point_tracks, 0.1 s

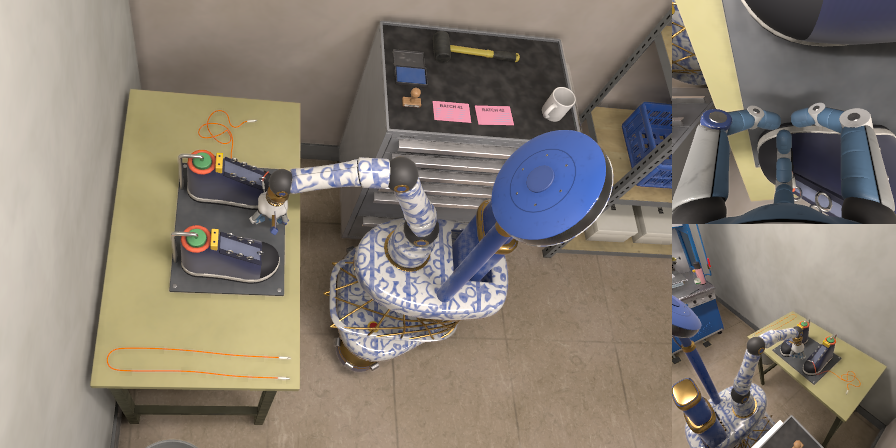R -212 -21 2101, -25 37 89, -86 -51 -3, 15, tips 0 -13 132, 15 9 133, -14 8 132. Base. Camera 1962, 17 -43 -89
0: (272.9, 200.7, 1.994)
1: (271.2, 219.2, 2.102)
2: (261.3, 213.4, 2.100)
3: (0.000, -0.013, 0.132)
4: (0.015, 0.009, 0.133)
5: (-0.014, 0.008, 0.132)
base: (0.000, 0.000, 0.000)

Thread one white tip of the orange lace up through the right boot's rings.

0: (280.8, 195.4, 1.963)
1: (275.4, 213.7, 2.070)
2: (265.7, 204.9, 2.069)
3: (0.000, -0.018, 0.133)
5: (-0.015, 0.009, 0.132)
